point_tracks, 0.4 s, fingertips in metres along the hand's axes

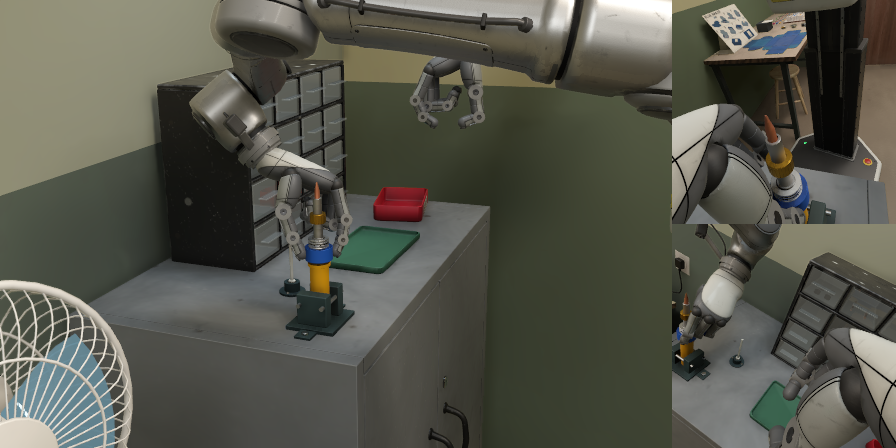R 171 -148 1229, -4 100 6, -97 -5 22, 15, tips 16 28 122, 17 73 124, 6 47 80, -11 44 71. L -24 33 1096, 10 99 -9, -98 8 -19, 18, tips 15 -27 133, 18 -73 135, 7 -48 68, -11 -46 60. Base. Camera 1364, -2 -95 -30
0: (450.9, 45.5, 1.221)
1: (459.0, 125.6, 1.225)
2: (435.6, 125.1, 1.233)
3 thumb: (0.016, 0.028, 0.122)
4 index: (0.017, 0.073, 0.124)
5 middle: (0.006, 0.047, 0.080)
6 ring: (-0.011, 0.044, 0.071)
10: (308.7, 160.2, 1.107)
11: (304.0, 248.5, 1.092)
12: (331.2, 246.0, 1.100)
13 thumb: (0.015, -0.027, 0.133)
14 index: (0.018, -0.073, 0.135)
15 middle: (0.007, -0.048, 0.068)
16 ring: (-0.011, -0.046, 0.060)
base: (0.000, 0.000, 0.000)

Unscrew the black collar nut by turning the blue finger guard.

0: (450.1, 45.6, 1.220)
1: (458.3, 125.8, 1.224)
2: (435.0, 125.3, 1.232)
4 index: (0.017, 0.074, 0.124)
10: (282.2, 170.3, 1.082)
11: (312.7, 254.9, 1.086)
12: (319.9, 249.7, 1.106)
13 thumb: (0.019, -0.065, 0.118)
14 index: (0.023, -0.036, 0.117)
base: (0.000, 0.000, -0.001)
